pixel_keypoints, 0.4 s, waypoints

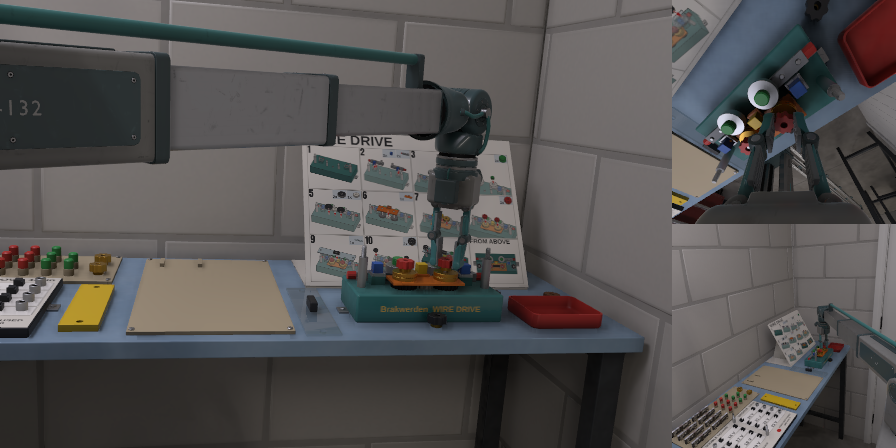R 176 52 1087, -7 98 19, 89 14 -44, 23. Base. Camera 331, 6 -98 -19

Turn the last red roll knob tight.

R617435500592546487628548513
